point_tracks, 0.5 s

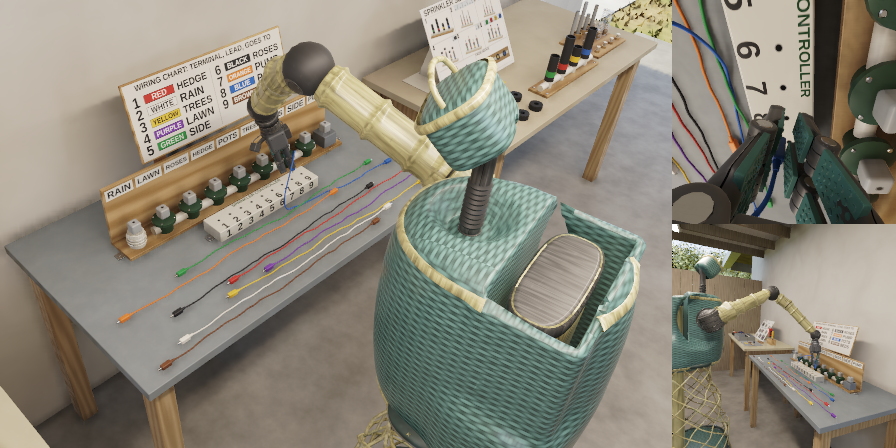R -157 -185 2115, 23 65 72, -42 -61 68, 12. Base. Camera 1355, 5 -76 -65
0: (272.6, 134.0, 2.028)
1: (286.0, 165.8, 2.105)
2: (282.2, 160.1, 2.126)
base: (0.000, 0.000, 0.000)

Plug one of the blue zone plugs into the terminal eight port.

0: (272.0, 137.5, 2.039)
1: (284.7, 167.7, 2.119)
2: (282.3, 164.0, 2.133)
